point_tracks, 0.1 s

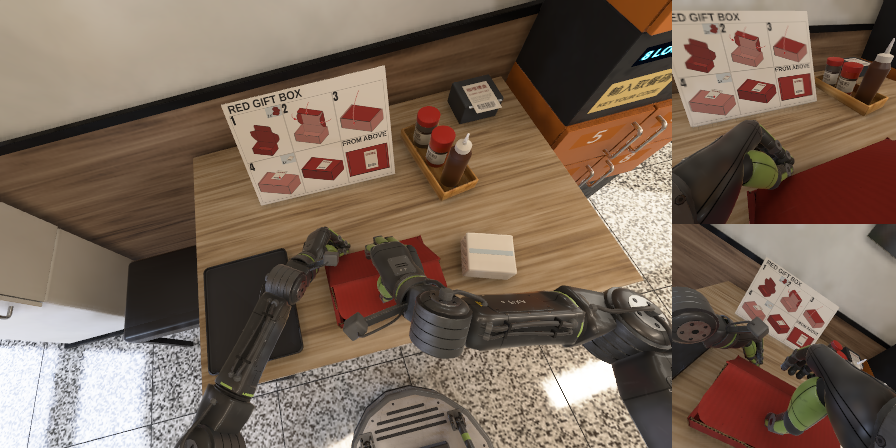R 81 98 591, -5 35 94, -22 -92 33, 66, tips 15 6 124, 21 87 125, 4 87 125, -12 88 122, -27 90 109. L 22 61 770, 65 22 73, 19 88 -43, 0, tips 15 -42 124, 21 -51 126, 4 -51 125, -13 -51 122, -27 -53 110. Base. Camera 796, -11 -41 -90
0: (390.2, 258.4, 0.479)
1: (382.7, 295.5, 0.577)
2: (370.9, 252.2, 0.606)
3: (0.015, 0.006, 0.124)
4: (0.021, 0.087, 0.125)
5: (0.004, 0.087, 0.125)
6: (-0.012, 0.088, 0.122)
7: (-0.027, 0.090, 0.109)
10: (310.0, 238.4, 0.683)
11: (344.4, 250.5, 0.766)
12: (342.8, 243.3, 0.774)
13: (0.015, -0.042, 0.124)
14: (0.021, -0.051, 0.126)
15: (0.004, -0.051, 0.125)
16: (-0.013, -0.051, 0.122)
17: (-0.027, -0.053, 0.110)
base: (0.000, 0.000, 0.000)

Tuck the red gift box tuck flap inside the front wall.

0: (390.1, 258.6, 0.480)
1: (382.5, 295.1, 0.578)
2: (370.9, 252.6, 0.606)
3: (0.015, 0.007, 0.124)
6: (-0.012, 0.087, 0.122)
10: (310.5, 239.6, 0.685)
11: (344.7, 251.5, 0.768)
12: (343.2, 244.2, 0.776)
13: (0.015, -0.046, 0.122)
14: (0.021, -0.050, 0.125)
15: (0.004, -0.050, 0.124)
17: (-0.027, -0.054, 0.110)
